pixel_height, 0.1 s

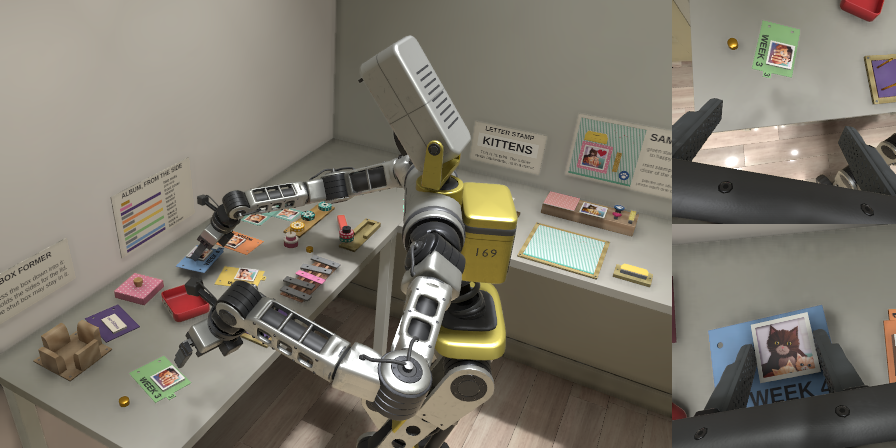R -357 962 1480, -54 82 18, 32 0 95, 54. L -223 803 901, -39 82 42, 74 0 68, 110. Base. Camera 1007, 1 50 86, 100 -3 0

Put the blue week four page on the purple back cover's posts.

R203238088500501500498 L207346204 B500500500
